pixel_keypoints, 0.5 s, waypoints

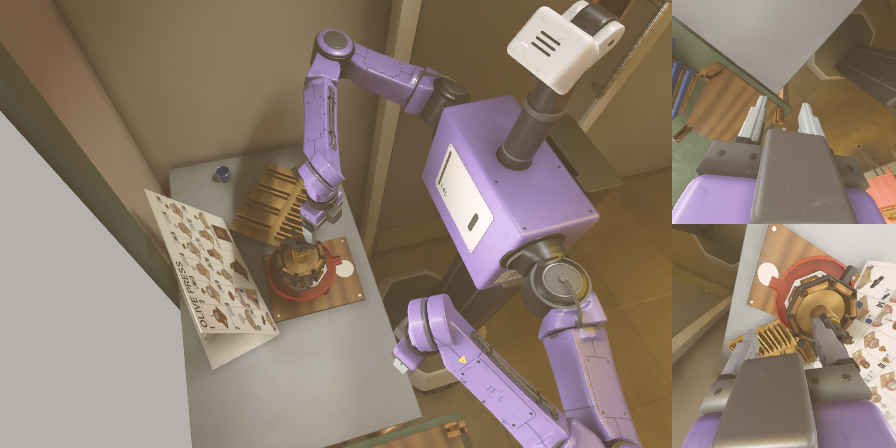R -33 9 1002, -2 52 86, -63 66 -41, 77. L 146 259 810, -2 52 86, 70 -60 38, 47. Base. Camera 1085, 2 -52 -86

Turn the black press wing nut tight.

R459474488471493492452540485 L585669500 B500500500
